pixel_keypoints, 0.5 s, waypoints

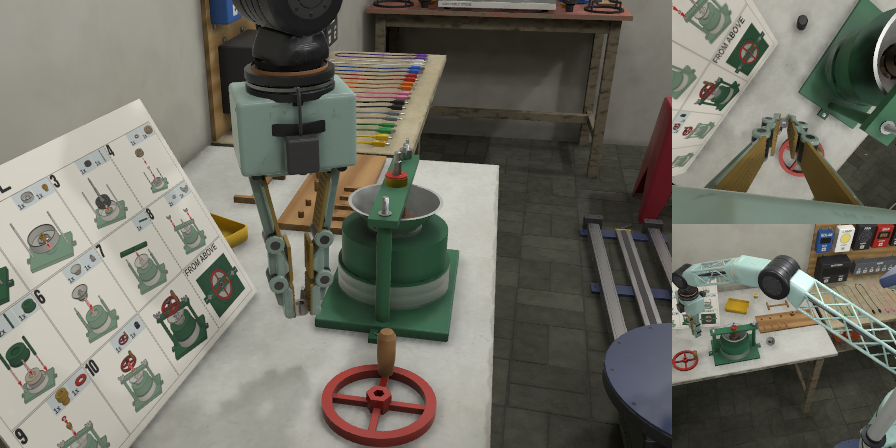R -41 79 833, 2 90 43, 97 -11 19, 16. Camera 517, -1 -90 -43

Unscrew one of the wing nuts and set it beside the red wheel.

R461533533455669531472666528
